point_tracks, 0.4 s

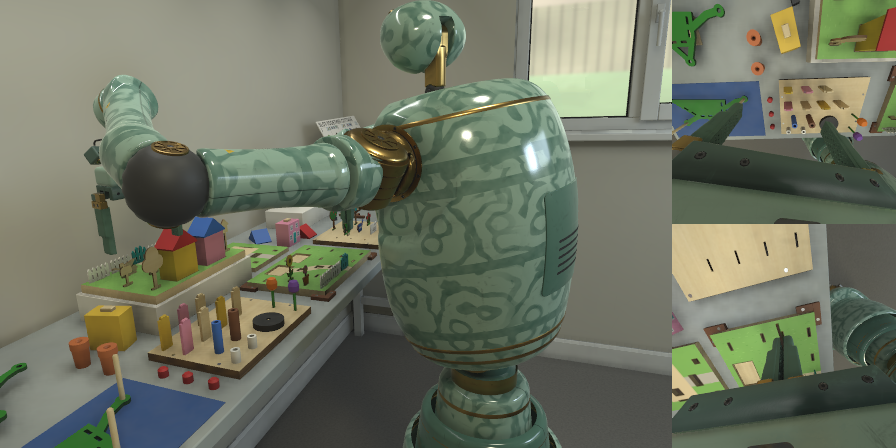R 32 2 1349, 5 97 26, 92 6 -39, 3. L -312 21 823, 4 97 25, 62 -23 75, 110. Base. Camera 420, -5 -97 -25
0: (344.9, 179.6, 1.318)
1: (342.9, 223.6, 1.353)
2: (350.7, 224.1, 1.345)
10: (133.5, 162.8, 0.792)
11: (178.0, 226.7, 0.872)
12: (106.0, 246.2, 0.774)
base: (0.000, 0.000, 0.000)

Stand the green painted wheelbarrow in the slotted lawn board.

0: (337.9, 190.3, 1.280)
1: (336.3, 235.3, 1.314)
2: (343.4, 235.9, 1.306)
10: (133.6, 162.5, 0.792)
11: (178.1, 226.4, 0.872)
12: (106.1, 246.0, 0.774)
